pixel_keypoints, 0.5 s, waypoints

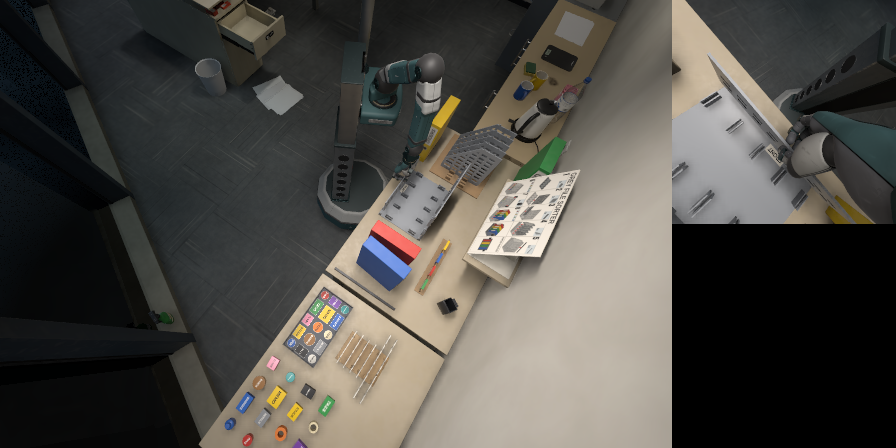R 363 -221 1568, 51 58 64, -71 -13 69, 0, tips 20 62 114, 23 75 100, 4 76 106. Base. Camera 2286, 3 -36 -93

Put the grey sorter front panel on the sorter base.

R560412510570437509566437509t502508494i500498500m500499500 B500500500
